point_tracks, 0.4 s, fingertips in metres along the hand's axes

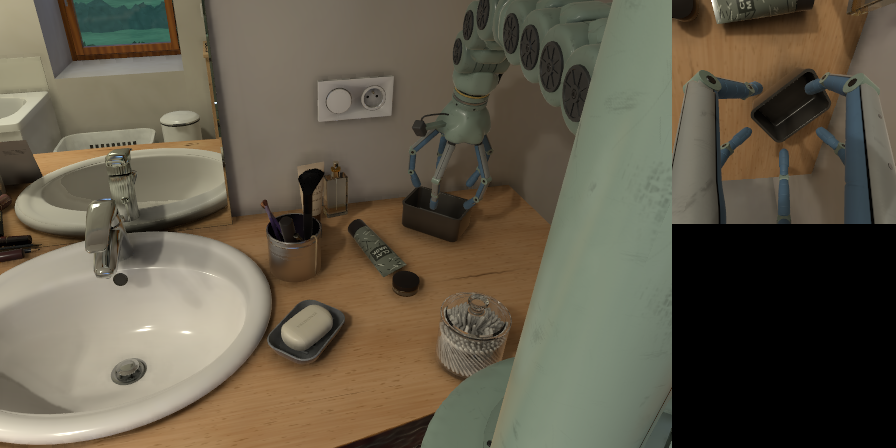R 215 -71 1043, -5 70 72, 53 -59 61, 97, tips 0 -55 192, 52 -17 192, 32 44 191, -32 44 192, -52 -17 191. Camera 1488, 0 -83 -56
0: (458.1, 137.3, 0.957)
1: (432.4, 203.9, 1.007)
2: (456.3, 171.2, 1.079)
3 thumb: (0.000, -0.055, 0.192)
4 index: (0.052, -0.017, 0.192)
5 middle: (0.032, 0.044, 0.191)
6 ring: (-0.032, 0.044, 0.192)
7 little: (-0.052, -0.017, 0.191)

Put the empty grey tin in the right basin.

0: (453.2, 131.7, 0.979)
1: (421.8, 204.0, 1.017)
2: (456.8, 157.6, 1.118)
3 thumb: (0.000, -0.083, 0.192)
4 index: (0.078, -0.025, 0.192)
5 middle: (0.048, 0.066, 0.192)
6 ring: (-0.048, 0.067, 0.192)
7 little: (-0.078, -0.025, 0.192)
